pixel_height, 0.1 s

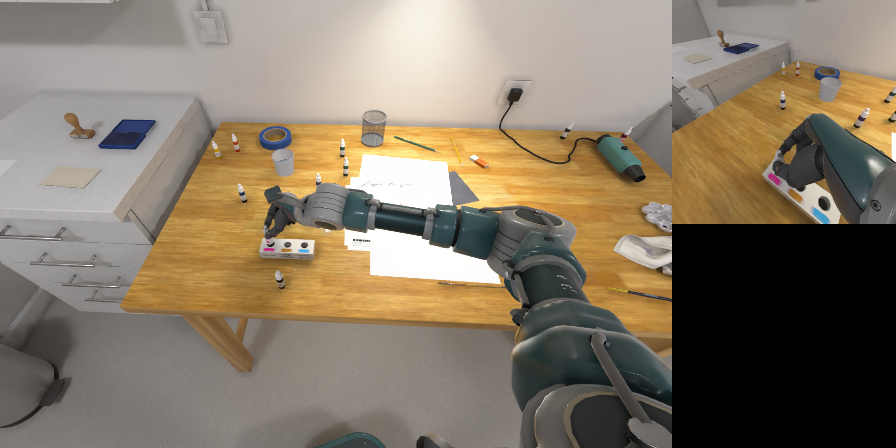R -161 541 434, -58 80 -16, -26 1 97, 3, tips 15 33 124, 16 56 126, 6 45 62, -10 43 56, -22 42 51. Base. Head -17 50. Camera 615, 0 77 64, 100 0 0

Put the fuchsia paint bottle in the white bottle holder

R268230069500500500497t501511497i501489496m500500501r500500500l500500500 B500500500
